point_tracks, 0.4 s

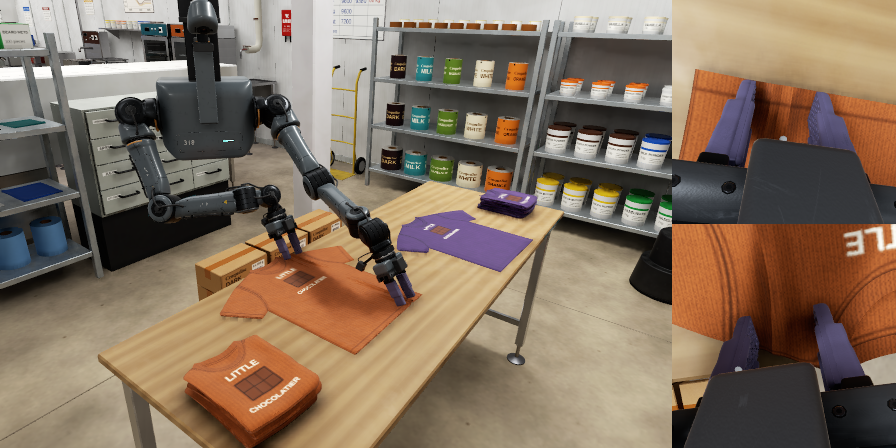R -148 99 1543, 38 92 7, -60 30 -74, 46. L 198 211 1305, 44 90 1, -60 30 -74, 45. Base. Camera 730, 2 -92 -40
0: (277.7, 219.4, 1.534)
1: (297.8, 248.7, 1.567)
2: (284.8, 255.5, 1.518)
10: (385.6, 258.9, 1.304)
11: (398.2, 301.2, 1.282)
12: (409.3, 291.7, 1.329)
base: (0.000, 0.000, 0.000)

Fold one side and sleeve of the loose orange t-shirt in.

0: (277.0, 220.2, 1.533)
1: (296.2, 250.0, 1.562)
2: (285.4, 255.7, 1.522)
10: (385.0, 259.6, 1.304)
11: (398.4, 301.1, 1.286)
12: (407.6, 293.2, 1.325)
